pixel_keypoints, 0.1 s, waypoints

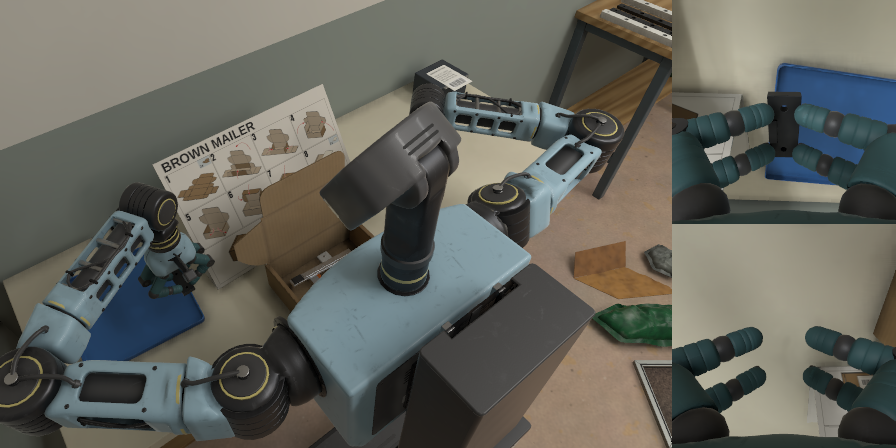R 181 -83 1142, 2 66 75, -79 47 -39, 29, tips 19 -22 109, 19 23 109, -19 23 109, -19 -23 109. L -296 116 972, 1 65 76, -76 50 -41, 13, tips 19 15 108, 19 -15 108, -19 -15 108, -19 15 107. Base. Camera 1720, -2 -66 -75

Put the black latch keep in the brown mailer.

R584385500587436502569452499t500499500i500501500m500501500r500500500 L343520462354587467365578462t500495496i500508495m500509494r500492495
